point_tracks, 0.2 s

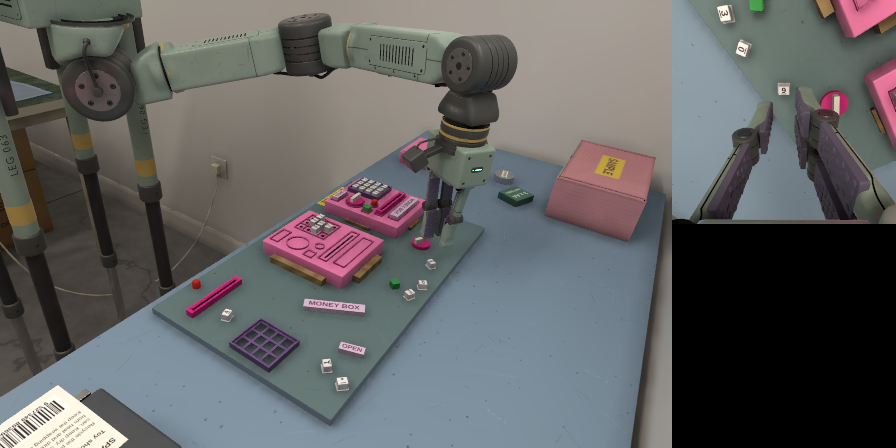R 159 10 719, -7 85 52, -40 -50 77, 19. Base. Camera 451, 6 -85 -52
0: (456.9, 156.4, 0.657)
1: (447.9, 236.6, 0.704)
2: (433.2, 223.2, 0.734)
base: (0.000, 0.000, 0.000)

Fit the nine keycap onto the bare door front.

0: (456.2, 156.2, 0.657)
1: (448.0, 236.5, 0.704)
2: (433.2, 223.3, 0.734)
